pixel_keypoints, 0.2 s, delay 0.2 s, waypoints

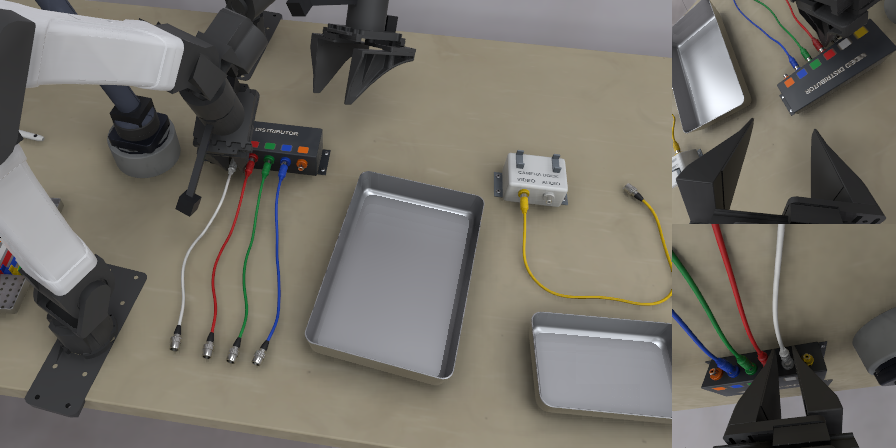R -151 -86 877, 6 19 98, -99 -12 9, 22. L -5 -195 868, -13 92 37, -59 -37 72, 75. Camera 693, 1 -58 -81

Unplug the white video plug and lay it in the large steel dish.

R374372500403413501390411499 L507171500
